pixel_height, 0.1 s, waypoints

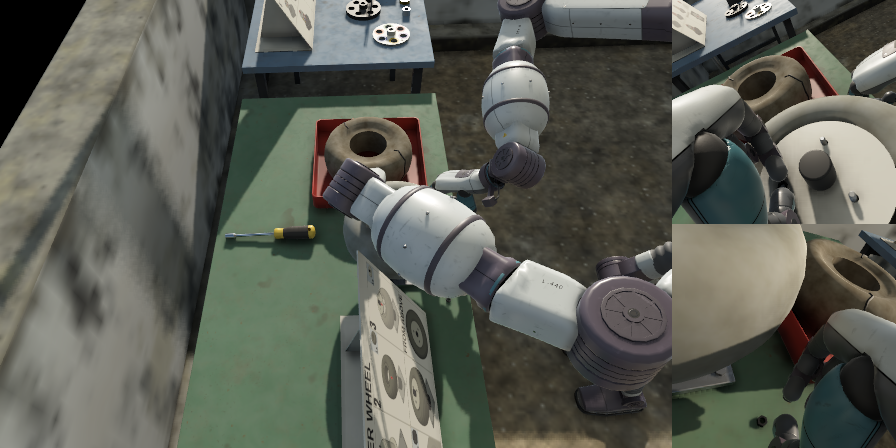R 227 1007 779, -9 99 -10, -75 0 66, 6, tips 25 39 133, 26 77 135, 9 54 93. L 54 870 679, 15 99 -2, 1 -2 -100, 2, tips 24 -42 134, 27 -72 136, 9 -56 79. Base. Camera 1043, -4 80 60, 100 4 0

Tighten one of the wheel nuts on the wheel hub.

R444216035t500500500i500499500m499500500 L378216174502410501501i500499500m500501512 B500500500
